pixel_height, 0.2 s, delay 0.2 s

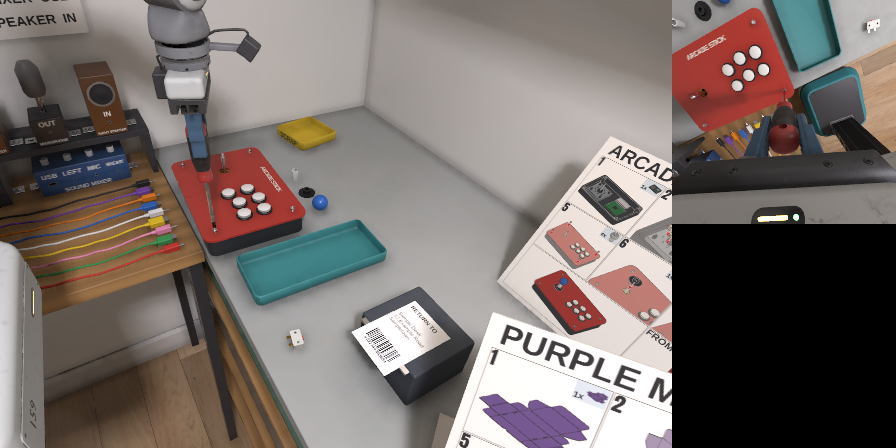R -191 325 577, 0 100 1, 17 1 -99, 31. Base. Camera 554, 4 63 77, 100 -6 0

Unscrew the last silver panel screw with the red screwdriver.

R199142229500608501491 B500500500
